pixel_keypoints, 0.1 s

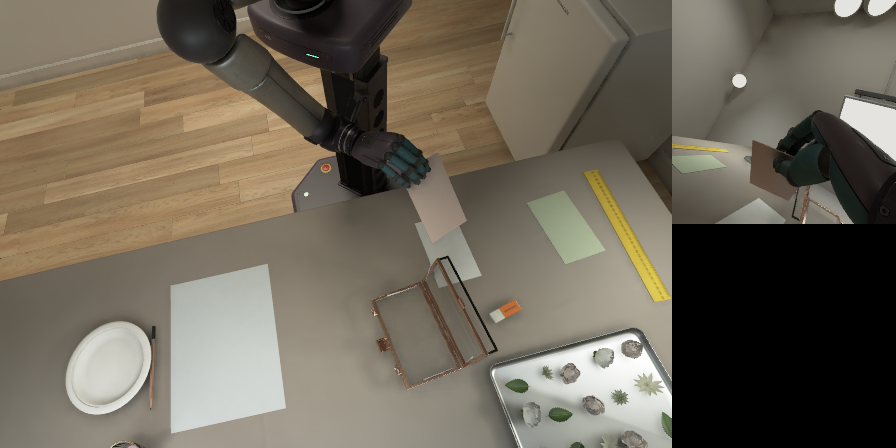R 167 -106 778, 80 56 23, 28 -1 -96, 0, tips 16 40 124, 21 53 125, 5 53 125, -12 54 121, -28 51 110. Camera 829, -11 -44 -89

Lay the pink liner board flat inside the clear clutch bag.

R509376463555438463559437461t501505499i500494498m500498499r500501500l500500500
